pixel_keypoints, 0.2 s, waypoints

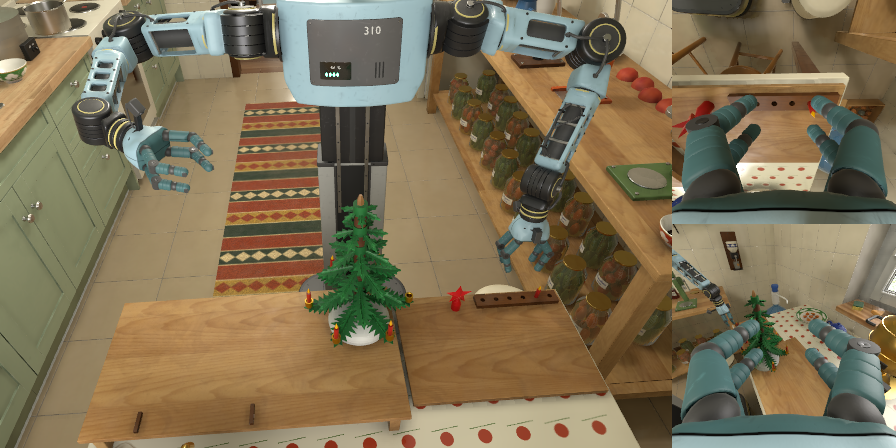R -251 -98 815, 89 42 -19, -43 62 -66, 50, tips 19 -33 131, 19 33 131, -19 33 131, -19 -33 131. L 450 93 1125, 2 83 56, 100 -4 1, 55, tips 19 36 131, 19 -36 131, -19 -36 131, -19 36 131. Base. Camera 948, -2 -74 -67

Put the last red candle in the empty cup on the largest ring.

R304377500370401500345432500i500500500m500499499r500500500 L711515512715574510685577508t500500500i500500500m500500500r500500500 B500500500
